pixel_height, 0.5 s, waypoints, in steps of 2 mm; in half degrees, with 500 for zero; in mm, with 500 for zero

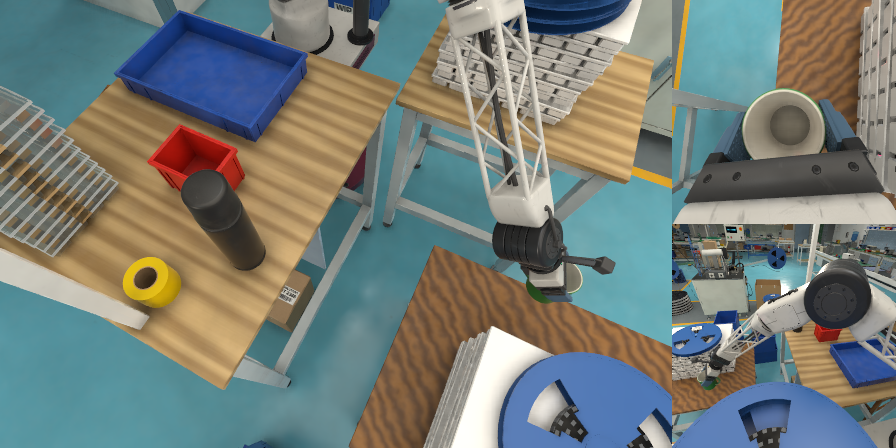R 460 782 242, 65 74 -17, -25 0 -97, 78. Camera 1555, -3 90 44, 100 3 0

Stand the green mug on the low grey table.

R578300341500482499490
